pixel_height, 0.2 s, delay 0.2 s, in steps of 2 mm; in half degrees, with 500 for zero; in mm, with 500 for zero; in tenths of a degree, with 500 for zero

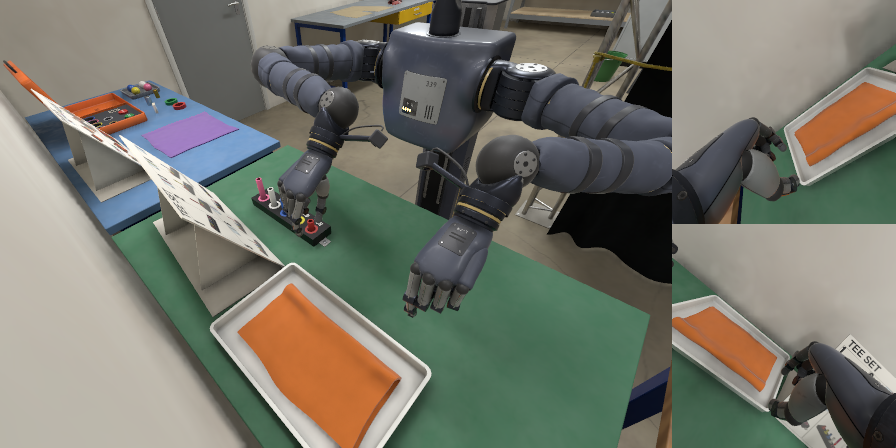R -79 406 436, -9 99 -12, -61 -15 -78, 25, tips 15 19 124, 15 74 125, 6 43 74, -10 40 66, -21 39 59. L 105 405 257, -11 99 -11, 68 16 71, 25, tips 15 -19 125, 15 -74 125, 6 -44 74, -10 -40 66, -21 -39 59. Base. Camera 1401, -4 68 73, 100 6 0

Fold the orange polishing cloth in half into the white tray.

R309221499500500500499t500500500i500500500m500500500r500500500l499500500 L423297499501500500500t500500500i500500500m500500500r500500500l500500500 B500500500
